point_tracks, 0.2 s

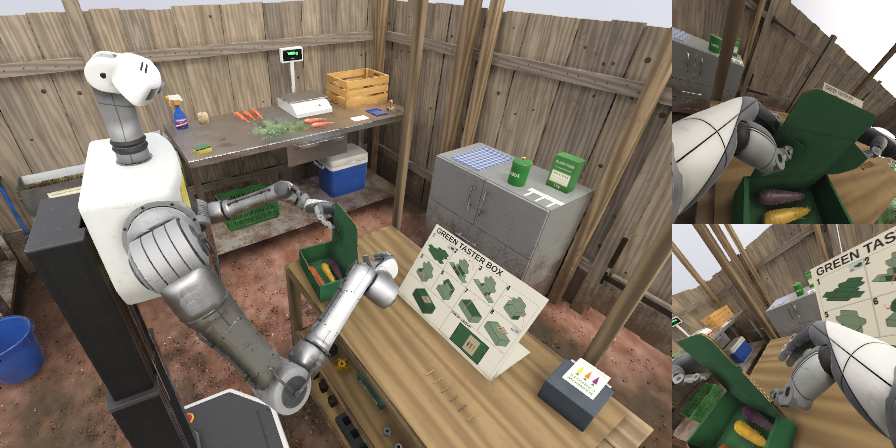R 110 122 1218, -48 -4 88, 84 -31 45, 46, tips 14 20 134, 25 83 135, 7 82 135, -12 83 131. L -6 15 1362, 39 84 -39, -90 25 -35, 1, tips 19 -48 129, 26 -65 134, 6 -65 133, -11 -64 131. Base. Camera 1822, 0 -82 -57
0: (391.3, 265.4, 1.113)
1: (360.6, 264.1, 1.204)
2: (376.8, 256.9, 1.233)
3: (0.014, 0.020, 0.134)
4: (0.025, 0.083, 0.135)
5: (0.007, 0.082, 0.135)
6: (-0.012, 0.083, 0.131)
10: (321.1, 200.3, 1.409)
11: (330.7, 227.7, 1.358)
12: (335.9, 226.3, 1.365)
13: (0.019, -0.048, 0.129)
14: (0.026, -0.065, 0.134)
15: (0.006, -0.065, 0.133)
16: (-0.011, -0.064, 0.131)
base: (0.000, 0.000, 0.000)

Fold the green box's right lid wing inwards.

0: (382.9, 266.5, 1.111)
1: (352.4, 265.1, 1.201)
2: (369.3, 257.7, 1.231)
3: (0.013, 0.018, 0.134)
4: (0.025, 0.083, 0.136)
5: (0.007, 0.083, 0.135)
10: (321.4, 202.0, 1.409)
11: (330.9, 229.6, 1.358)
12: (335.9, 228.3, 1.365)
13: (0.019, -0.071, 0.117)
14: (0.023, -0.047, 0.127)
15: (0.006, -0.058, 0.130)
16: (-0.012, -0.058, 0.129)
